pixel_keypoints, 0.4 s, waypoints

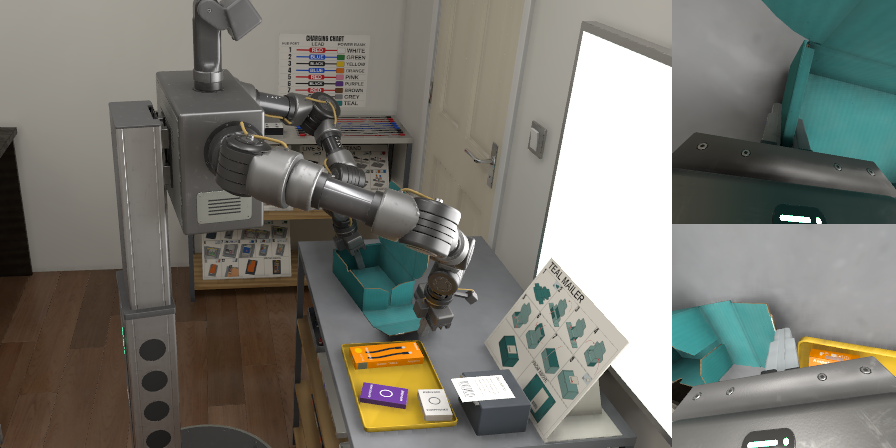R 215 262 1796, -17 71 68, 33 69 -64, 0. L 68 115 2119, 30 79 53, 36 42 -84, 9. Base. Camera 1821, 5 -90 -43

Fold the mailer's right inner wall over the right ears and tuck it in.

R603621492582640502584651505 L510514501525563504522558500 B500500500
